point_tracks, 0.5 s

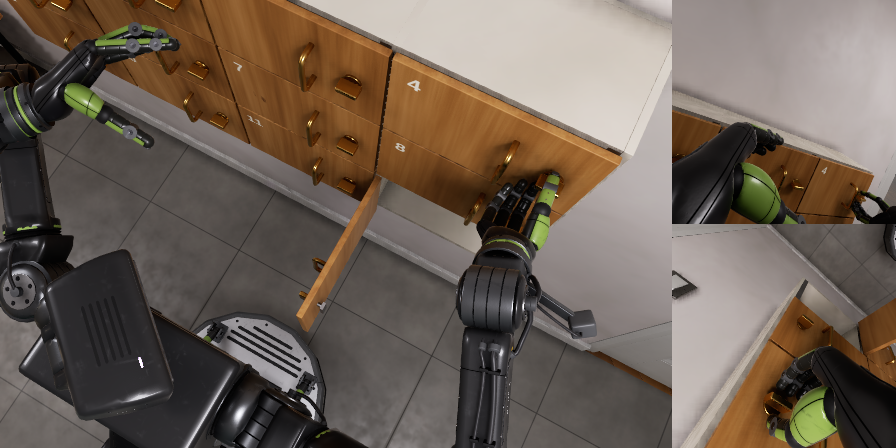R 276 -46 787, 49 -84 25, 1 29 96, 30, tips 15 24 124, 21 69 125, 4 69 125, -12 70 122, -27 72 109. L -214 -157 711, 95 25 18, -28 95 15, 96, tips 15 12 123, 21 -106 124, 4 -106 125, -13 -107 122, -28 -104 102. Camera 2163, -1 -30 -95
0: (507.0, 265.9, 0.757)
1: (551.4, 181.0, 0.763)
2: (539.0, 194.1, 0.810)
3: (0.015, 0.024, 0.124)
4: (0.021, 0.069, 0.125)
5: (0.004, 0.069, 0.125)
6: (-0.012, 0.070, 0.122)
7: (-0.027, 0.072, 0.109)
10: (49.8, 61.0, 0.690)
11: (143.4, 138.5, 0.720)
12: (166.0, 42.4, 0.702)
13: (0.015, 0.012, 0.123)
14: (0.021, -0.106, 0.124)
15: (0.004, -0.106, 0.125)
16: (-0.013, -0.107, 0.122)
17: (-0.028, -0.104, 0.102)

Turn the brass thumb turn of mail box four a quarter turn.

0: (506.9, 265.8, 0.757)
1: (549.4, 183.0, 0.770)
2: (540.6, 192.3, 0.804)
3: (0.015, 0.032, 0.124)
4: (0.021, 0.060, 0.125)
5: (0.004, 0.060, 0.125)
6: (-0.012, 0.060, 0.122)
7: (-0.027, 0.064, 0.109)
10: (49.9, 60.9, 0.690)
11: (143.4, 138.4, 0.720)
12: (166.0, 42.3, 0.702)
